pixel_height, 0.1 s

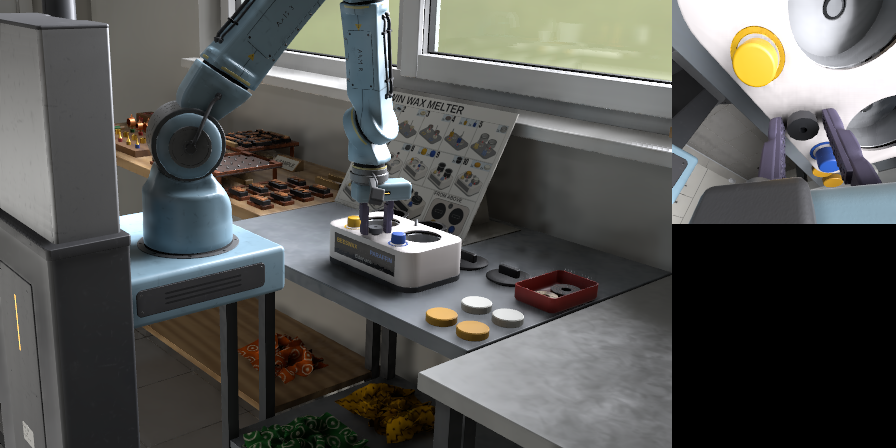R 67 461 1488, 0 100 0, 95 0 33, 34. Base. Camera 556, 1 29 96, 100 -2 0

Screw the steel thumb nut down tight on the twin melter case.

R369228094500441500500
